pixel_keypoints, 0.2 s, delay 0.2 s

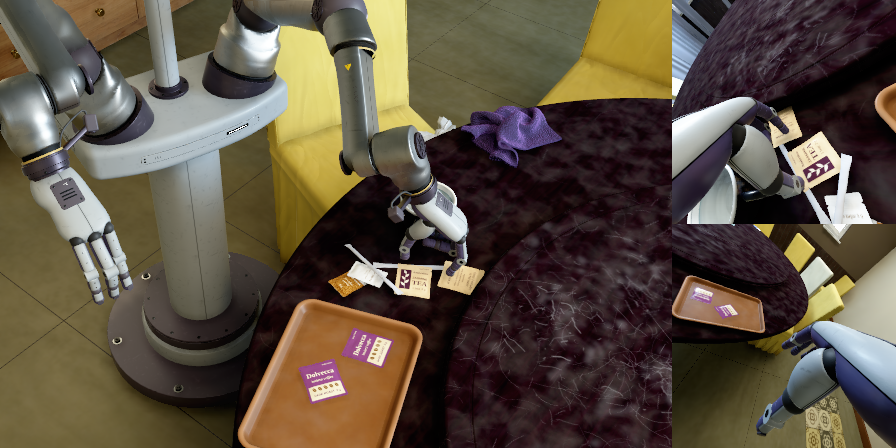R -349 54 1221, -3 72 69, 63 55 -54, 106, tips 16 -12 136, 28 115 137, 5 116 138, -18 116 134. L 170 65 1510, -21 66 73, -96 -26 -4, 41, tips 16 -7 137, 26 -94 138, 6 -36 99, -11 -30 88. Camera 1128, 3 -72 -69

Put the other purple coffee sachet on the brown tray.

R248463500t500500500 L588480498570547500600549496t500500500i500499500m500500500r500500499
